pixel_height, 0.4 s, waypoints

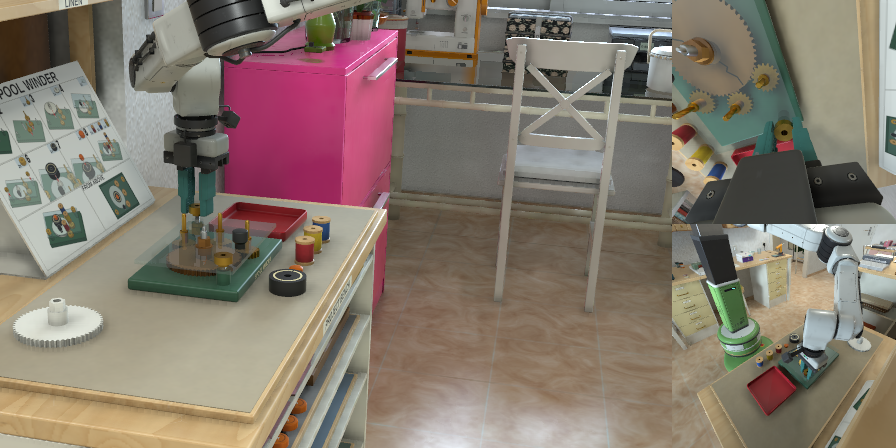R -213 474 1491, 0 100 0, -93 0 37, 25. Base. Camera 554, 1 32 95, 100 -3 0

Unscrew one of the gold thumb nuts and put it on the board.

R197200088500499500475 B500500500
